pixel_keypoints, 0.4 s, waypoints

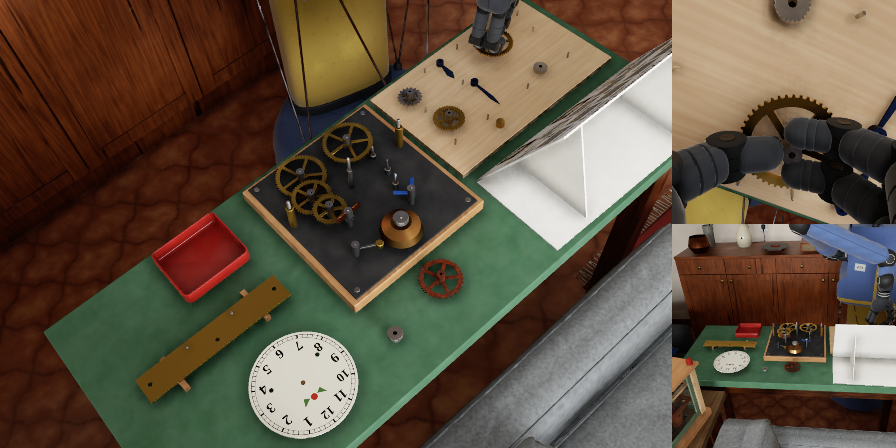R 310 -361 1442, 10 53 85, -50 76 -42, 0, tips 0 -12 158, 15 9 160, -15 9 160. Camera 1929, -10 -53 -84

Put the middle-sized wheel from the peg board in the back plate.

R610189430611256436604270434t500501499i500499499m500499499
